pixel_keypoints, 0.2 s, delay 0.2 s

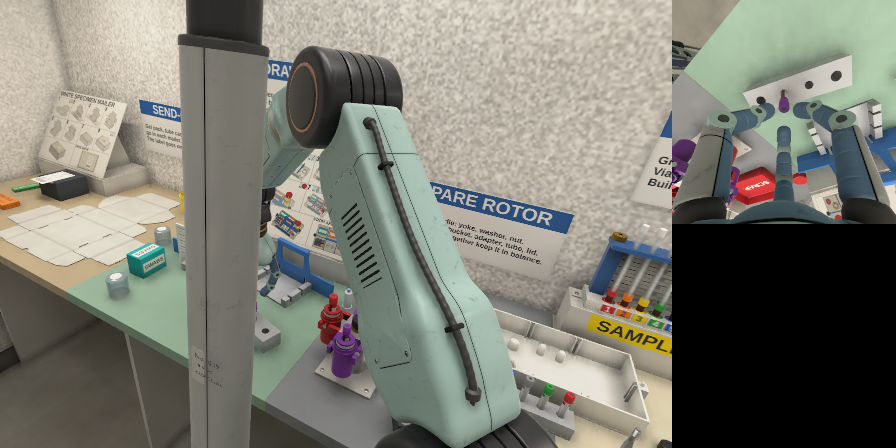R -180 150 819, -7 89 45, 8 -44 89, 26, tips 0 -21 146, 18 10 146, -18 10 146. Base. Camera 1474, 8 -89 -44

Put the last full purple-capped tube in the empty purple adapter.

R417548517415627513421605520t500500500i500500500m500500500 B500500500
